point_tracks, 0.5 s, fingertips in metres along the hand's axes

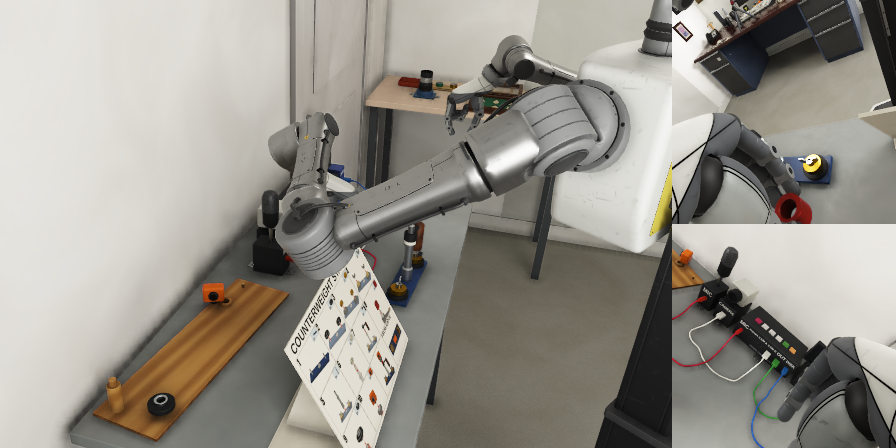R 330 -246 1661, -2 88 48, -99 -10 14, 16, tips 15 28 134, 16 73 135, 7 46 80, -11 43 71. L 8 17 1403, -4 88 47, -96 10 -26, 19, tips 15 -32 134, 26 -67 135, 7 -67 135, -11 -46 60. Base. Camera 1703, 3 -88 -48
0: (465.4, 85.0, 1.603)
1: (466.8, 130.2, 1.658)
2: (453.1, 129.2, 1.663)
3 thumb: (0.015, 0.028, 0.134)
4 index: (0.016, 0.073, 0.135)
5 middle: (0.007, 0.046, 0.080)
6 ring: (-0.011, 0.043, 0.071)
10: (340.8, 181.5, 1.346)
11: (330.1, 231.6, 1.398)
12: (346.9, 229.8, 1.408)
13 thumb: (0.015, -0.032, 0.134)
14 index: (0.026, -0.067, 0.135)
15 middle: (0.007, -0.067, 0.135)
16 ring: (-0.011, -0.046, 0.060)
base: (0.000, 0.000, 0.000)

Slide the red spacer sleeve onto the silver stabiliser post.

0: (465.6, 85.1, 1.604)
1: (466.9, 130.2, 1.659)
2: (453.3, 129.2, 1.664)
3 thumb: (0.014, 0.028, 0.134)
4 index: (0.017, 0.073, 0.135)
5 middle: (0.007, 0.047, 0.080)
6 ring: (-0.011, 0.043, 0.072)
10: (388.4, 162.5, 1.396)
11: (379.6, 210.4, 1.453)
12: (390.2, 210.9, 1.452)
13 thumb: (0.016, -0.044, 0.131)
14 index: (0.024, -0.059, 0.133)
15 middle: (0.007, -0.062, 0.133)
